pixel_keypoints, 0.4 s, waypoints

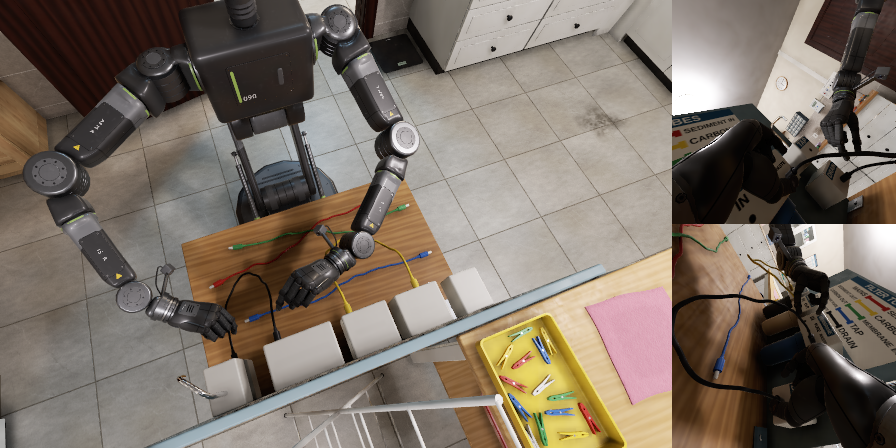R -281 270 879, 34 73 59, 94 -23 -25, 22, tips 15 21 124, 15 73 125, 6 44 73, -10 41 65, -22 39 59. L -115 189 820, -55 82 16, 47 15 87, 22, tips 15 -21 124, 15 -72 125, 6 -44 74, -10 -40 66, -22 -39 59. Base. Camera 1048, 2 -38 -93

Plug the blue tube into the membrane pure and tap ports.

R376534530393586521402588516t500501500i500499500m500500501r500499501l500500501 L497474522483535545476541554t500499500i500500500m500500501r500500501l500500500 B500500500
